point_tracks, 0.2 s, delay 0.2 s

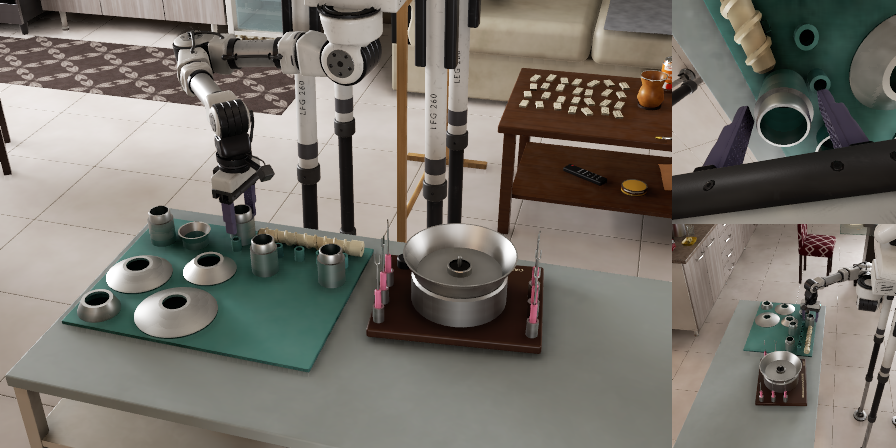R -192 -11 1869, 4 85 53, -44 49 -75, 65. Base. Camera 1024, -4 -85 -53
0: (234.3, 165.5, 1.805)
1: (250.8, 207.8, 1.900)
2: (228.9, 228.1, 1.837)
base: (0.000, 0.000, 0.000)

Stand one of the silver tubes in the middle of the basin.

0: (233.9, 165.6, 1.806)
1: (245.4, 212.9, 1.885)
2: (234.4, 223.1, 1.853)
